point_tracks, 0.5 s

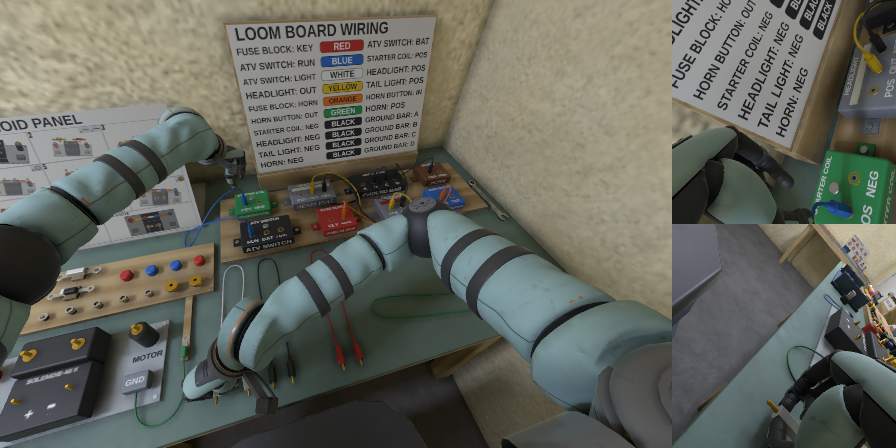R -199 284 455, -2 67 74, -96 18 -19, 1, tips 14 28 90, 16 48 91, 6 37 53. L -239 -107 656, -13 64 76, -24 72 -65, 13, tips 13 -22 104, 13 -57 105, 6 -37 63. Base. Head -16 43. Camera 545, 3 -67 -74
0: (190.3, 373.6, 0.365)
1: (223.6, 389.5, 0.457)
2: (210.3, 393.4, 0.453)
3: (0.014, 0.028, 0.090)
4: (0.016, 0.048, 0.091)
5: (0.006, 0.037, 0.053)
10: (228.1, 135.3, 0.565)
11: (233.5, 183.1, 0.645)
12: (239.9, 174.9, 0.666)
13: (0.013, -0.022, 0.104)
14: (0.013, -0.057, 0.105)
15: (0.006, -0.037, 0.063)
base: (0.000, 0.000, 0.000)
head: (-0.279, 0.751)

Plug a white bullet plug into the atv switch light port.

0: (190.1, 369.4, 0.350)
1: (224.0, 378.8, 0.448)
2: (211.3, 383.2, 0.443)
3: (0.017, 0.047, 0.079)
4: (0.020, 0.031, 0.080)
5: (0.006, 0.038, 0.053)
10: (214.2, 130.7, 0.531)
11: (231.0, 182.0, 0.613)
12: (239.6, 173.3, 0.632)
13: (0.013, -0.021, 0.104)
15: (0.005, -0.037, 0.063)
head: (-0.282, 0.751)
